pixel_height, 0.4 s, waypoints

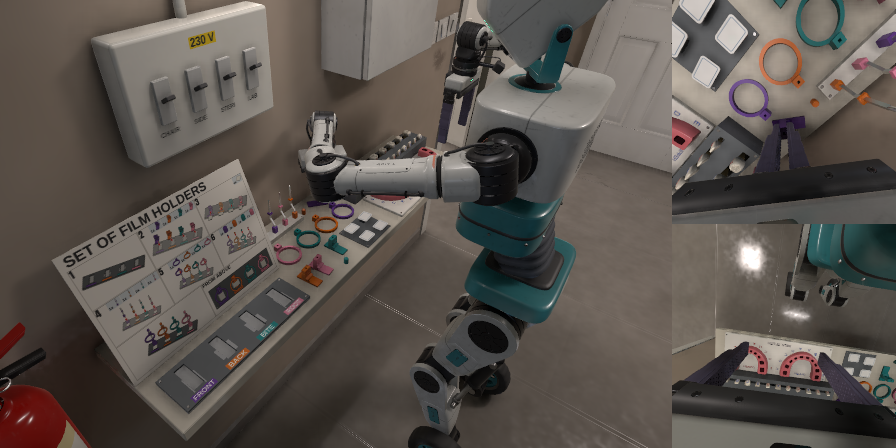R 348 572 1148, 0 100 0, -59 0 -81, 128. L -35 764 1080, -4 99 13, -96 0 -27, 12. Base. Camera 795, 1 63 78, 100 -2 0

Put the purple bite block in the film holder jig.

R452128223 L317188074500485500489 B500500500
